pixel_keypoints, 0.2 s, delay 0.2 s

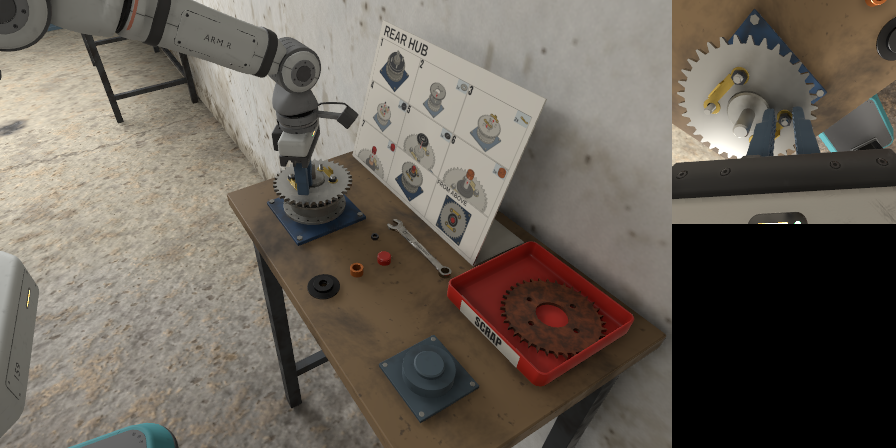R -57 -74 875, 4 76 65, -16 64 -75, 18. Base. Camera 605, -4 -76 -65

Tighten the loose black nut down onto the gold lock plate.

R462351501467431497469445505 B500500500
